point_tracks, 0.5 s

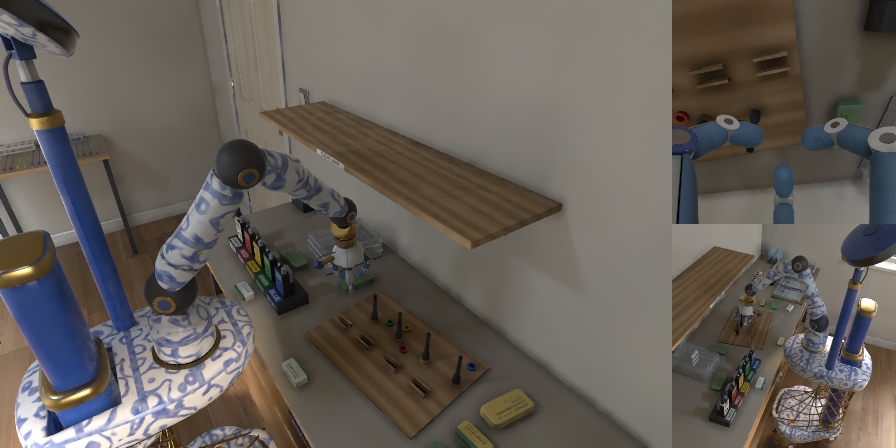R 44 162 1198, 11 77 63, 1 -64 77, 35, tips 0 -28 133, 21 12 132, -21 12 132. Base. Camera 915, -2 -86 -51
0: (346.3, 248.9, 1.122)
1: (350.5, 286.4, 1.177)
2: (350.2, 272.2, 1.219)
3: (0.000, -0.028, 0.133)
4: (0.021, 0.012, 0.132)
5: (-0.021, 0.012, 0.132)
base: (0.000, 0.000, 0.000)

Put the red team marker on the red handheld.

0: (375.6, 271.3, 1.063)
1: (380.4, 308.0, 1.123)
2: (379.0, 291.1, 1.165)
3: (0.000, -0.027, 0.133)
4: (0.023, 0.013, 0.133)
5: (-0.023, 0.012, 0.133)
